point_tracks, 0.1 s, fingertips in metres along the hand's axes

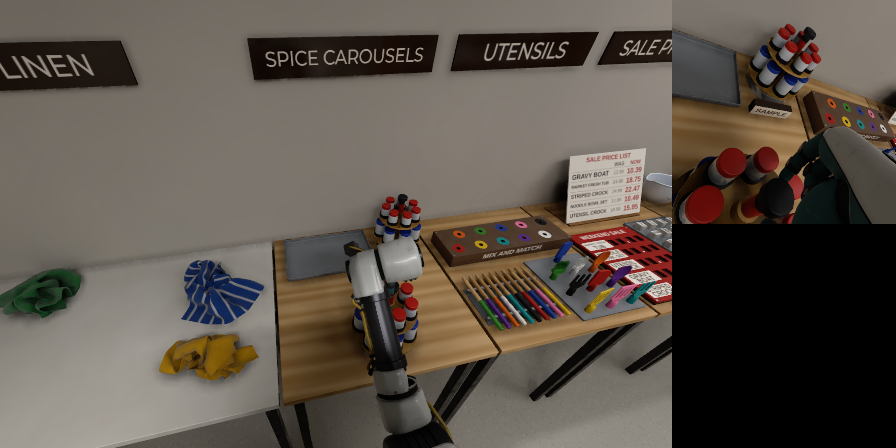R 144 155 693, 0 79 61, 39 -57 73, 23, tips 16 21 124, 16 74 125, 7 44 65, -10 42 57, -22 41 52. Base. Head -16 38. Camera 781, 0 -79 -62
0: (398.5, 249.7, 0.619)
1: (389.8, 290.8, 0.677)
2: (394.0, 278.3, 0.708)
3 thumb: (0.016, 0.021, 0.124)
4 index: (0.016, 0.074, 0.125)
5 middle: (0.007, 0.044, 0.065)
6 ring: (-0.010, 0.042, 0.057)
7 little: (-0.022, 0.041, 0.052)
base: (0.000, 0.000, 0.000)
head: (-0.283, 0.664)

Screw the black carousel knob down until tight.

0: (398.5, 249.4, 0.619)
1: (394.3, 291.0, 0.676)
2: (389.7, 277.2, 0.711)
3 thumb: (0.016, 0.019, 0.124)
4 index: (0.015, 0.074, 0.125)
5 middle: (0.006, 0.044, 0.071)
6 ring: (-0.010, 0.041, 0.062)
7 little: (-0.021, 0.039, 0.056)
head: (-0.286, 0.665)
